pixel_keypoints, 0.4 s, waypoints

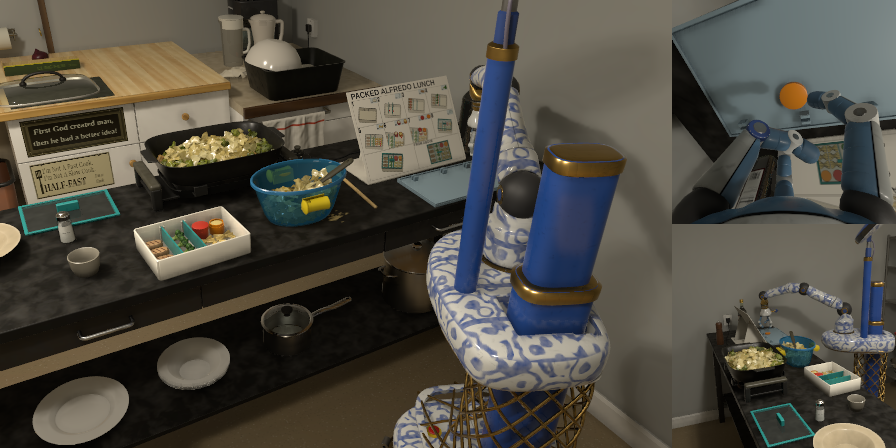R 488 -241 2020, 12 89 45, -96 -1 27, 53, tips 0 29 102, 33 19 146, -32 19 147. Base. Camera 1690, 2 -87 -50

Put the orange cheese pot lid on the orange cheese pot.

R643345505654394509633397503t500500500i500500500m500500500 B500500500
